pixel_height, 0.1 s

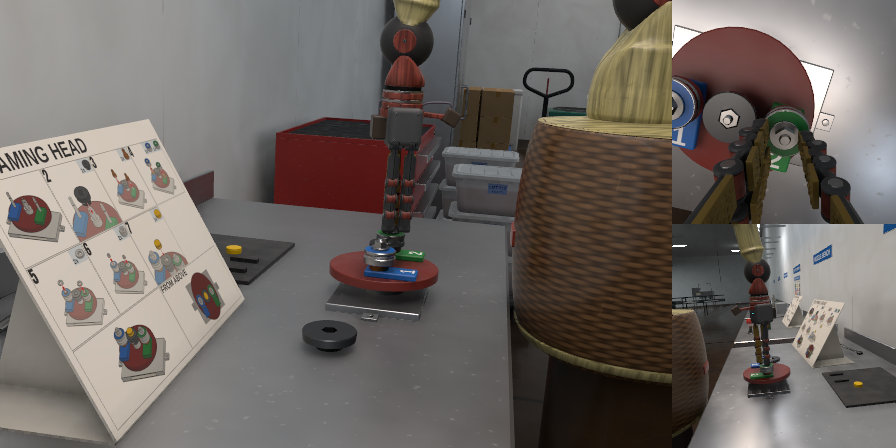R 108 256 1144, 0 100 0, -9 0 100, 26. Camera 373, 1 23 97, 100 -5 0

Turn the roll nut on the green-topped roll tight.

R393216117500440500500
